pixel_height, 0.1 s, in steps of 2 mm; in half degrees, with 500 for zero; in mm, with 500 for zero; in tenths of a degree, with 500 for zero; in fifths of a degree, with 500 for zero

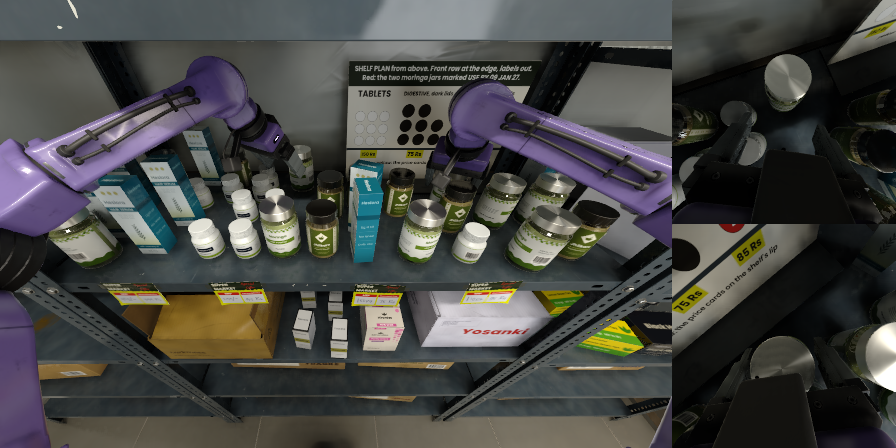R 268 267 467, 24 87 44, 87 0 -49, 82. L -126 237 502, 26 84 48, 86 2 -51, 88. Base. Head 0 40. Camera 1552, 0 64 77, 100 0 0

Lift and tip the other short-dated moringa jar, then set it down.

R449182644500497500500 L285164657 B500500500
